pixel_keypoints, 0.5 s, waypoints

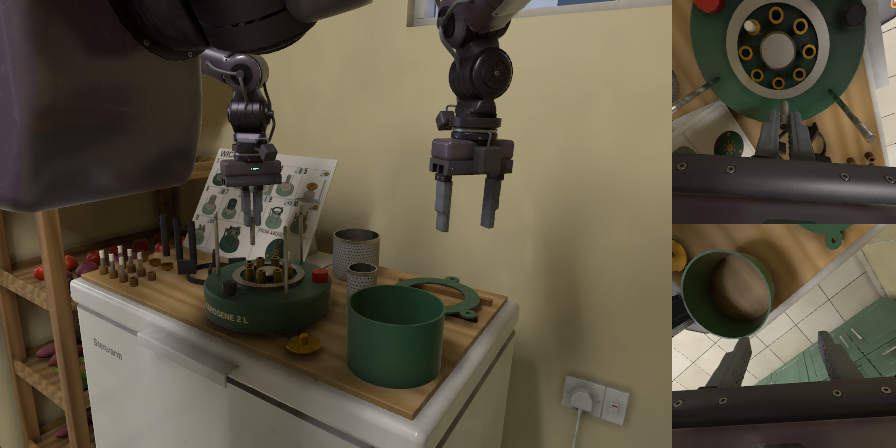R 193 -4 680, -2 97 25, 94 -7 34, 69. L -169 -8 921, -2 97 25, -89 10 -44, 9. Base. Camera 407, 2 -97 -25

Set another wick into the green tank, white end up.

R635373500 L450415476445505480456504473 B500500500
